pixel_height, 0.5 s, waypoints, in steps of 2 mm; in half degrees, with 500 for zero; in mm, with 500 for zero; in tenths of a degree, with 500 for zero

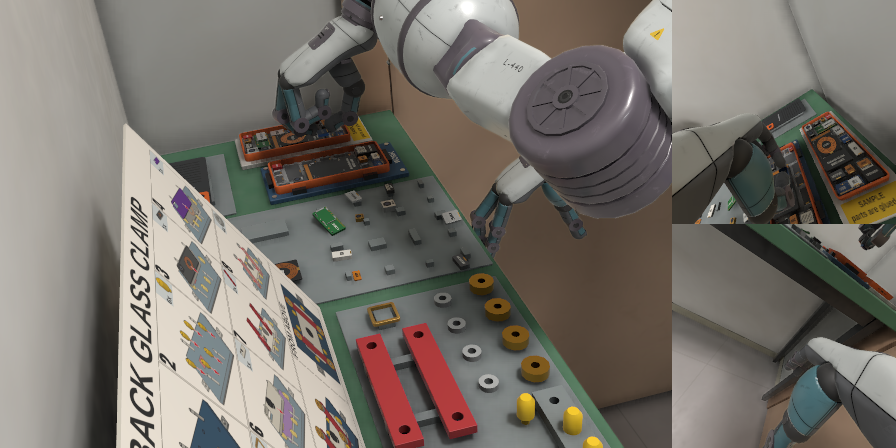R 227 731 1050, 9 100 2, -99 9 -4, 119, tips 21 -14 152, 30 130 154, 6 130 154. L -76 500 1021, 0 100 -1, 96 1 29, 1, tips 24 -42 133, 27 -73 136, 9 -55 83. Base. Camera 1407, -6 54 84, 99 11 0

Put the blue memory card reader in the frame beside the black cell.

R531237338t500500500i500500500m500500500 L320133453500500500499t501497499i501502499m500500500 B500500500
